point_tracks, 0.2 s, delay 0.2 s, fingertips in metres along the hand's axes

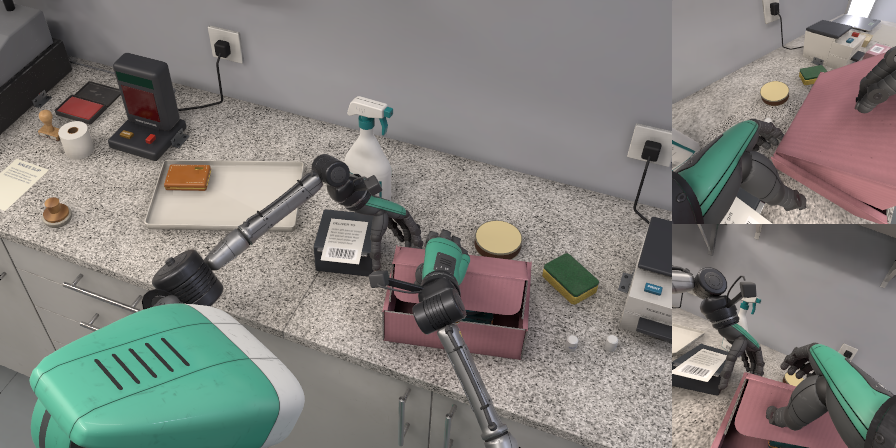R 159 73 1479, -10 21 97, 34 -91 23, 58, tips 15 11 125, 21 85 125, 4 84 125, -12 85 122, -27 87 109. L 117 61 1614, 18 96 24, -81 28 -51, 85, tips 15 3 125, 21 -97 125, 4 -97 125, -12 -97 121, -28 -97 106. Base. Camera 1295, -5 -69 -72
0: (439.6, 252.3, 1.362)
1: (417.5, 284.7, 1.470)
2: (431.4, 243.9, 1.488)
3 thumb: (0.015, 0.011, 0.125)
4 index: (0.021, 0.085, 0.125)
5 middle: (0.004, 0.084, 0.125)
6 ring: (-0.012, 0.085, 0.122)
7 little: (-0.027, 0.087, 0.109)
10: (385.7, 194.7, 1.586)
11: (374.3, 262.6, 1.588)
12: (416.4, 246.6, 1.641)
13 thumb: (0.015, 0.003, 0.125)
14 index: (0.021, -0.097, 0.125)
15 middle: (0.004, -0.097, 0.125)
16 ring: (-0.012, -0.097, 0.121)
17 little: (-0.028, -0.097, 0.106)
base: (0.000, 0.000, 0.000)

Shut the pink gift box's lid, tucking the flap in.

0: (440.3, 257.8, 1.371)
1: (418.0, 288.8, 1.479)
2: (429.4, 249.7, 1.497)
3 thumb: (0.015, 0.015, 0.125)
4 index: (0.022, 0.084, 0.125)
5 middle: (0.004, 0.085, 0.125)
6 ring: (-0.012, 0.086, 0.122)
7 little: (-0.028, 0.087, 0.109)
10: (386.6, 195.4, 1.585)
11: (375.3, 263.1, 1.588)
12: (416.6, 247.8, 1.639)
13 thumb: (0.015, 0.004, 0.125)
14 index: (0.022, -0.092, 0.127)
16 ring: (-0.012, -0.098, 0.121)
17 little: (-0.028, -0.098, 0.106)
